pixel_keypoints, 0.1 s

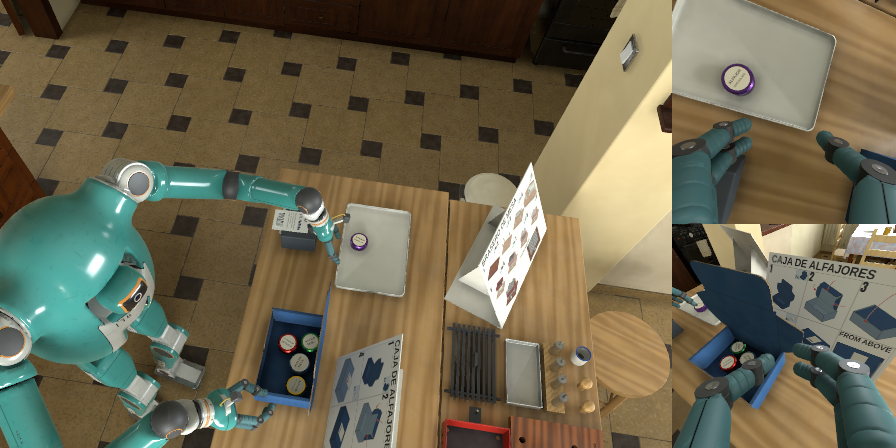R -166 409 1282, 73 7 68, 38 79 -48, 20, tips 0 -19 145, 12 18 146, -12 18 146. L -2 71 1679, 30 58 76, 9 77 -63, 71, tips 0 45 146, 12 -43 146, -12 -43 147. Base. Camera 2356, 5 -53 -84

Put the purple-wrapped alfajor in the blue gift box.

R383775500425749501430777498t500500500i500500500m500500500 L499488516513539519506500519t500500500i500500500m500500500 B500500500
